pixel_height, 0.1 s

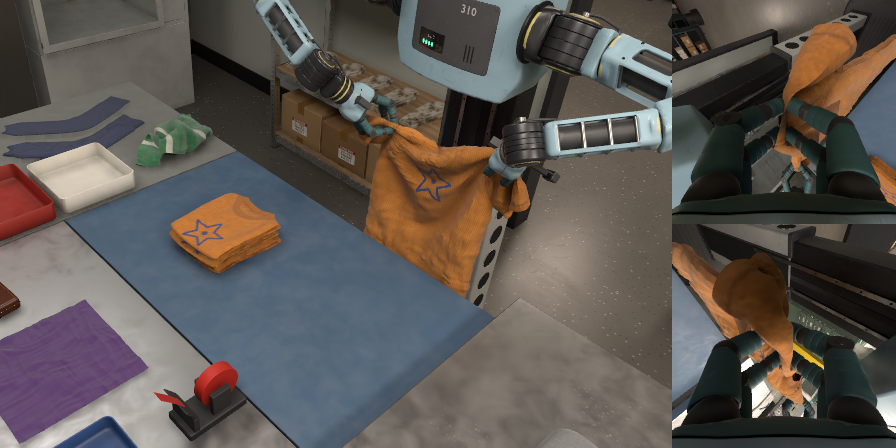R 162 689 1297, 76 62 16, 49 -72 49, 0, tips 18 -10 129, 19 6 128, -19 9 129, -19 -7 128. L 384 653 1103, 16 62 77, -50 72 -48, 0, tips 19 8 128, 19 -6 128, -19 -7 128, -19 7 128. Base. Camera 994, 4 60 80, 100 -7 0

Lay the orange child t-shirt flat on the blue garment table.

R382131292495500506500t500524486i500468476m500466475r500533475 L498170326494500505500t500478486i500531476m500534475r500467475
